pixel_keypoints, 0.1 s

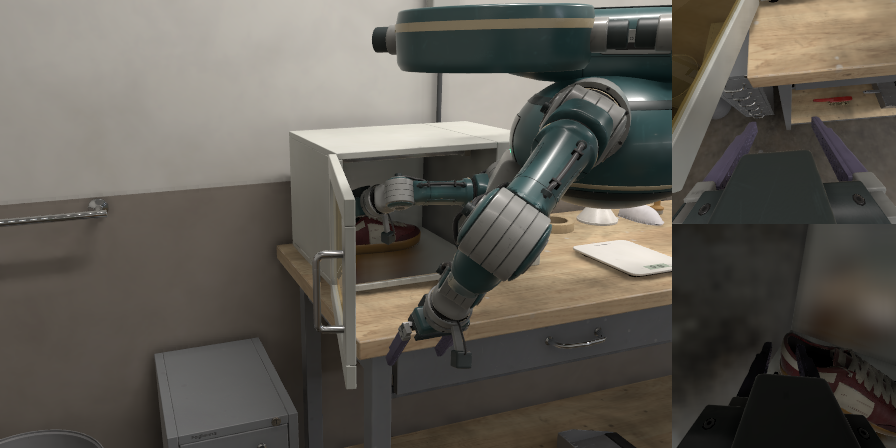R -4 -15 1491, -59 21 78, 76 -19 62, 35. L 135 217 1077, -19 59 79, 94 -10 31, 80. Camera 1400, -1 -96 -27

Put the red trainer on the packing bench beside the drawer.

R526474511485494510503488510 L601641500
